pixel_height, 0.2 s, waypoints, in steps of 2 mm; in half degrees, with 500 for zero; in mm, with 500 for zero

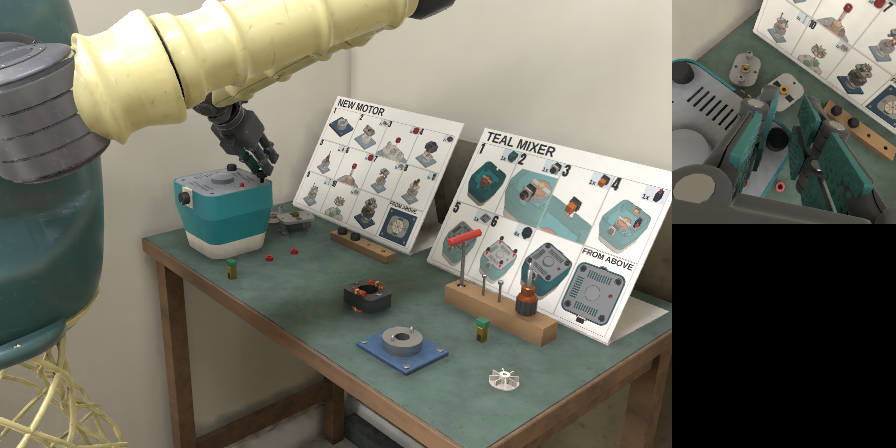R -151 386 1403, 33 72 61, 88 0 -47, 21. Camera 1383, 0 35 94, 100 0 0

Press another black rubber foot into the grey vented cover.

R262163494500500500491
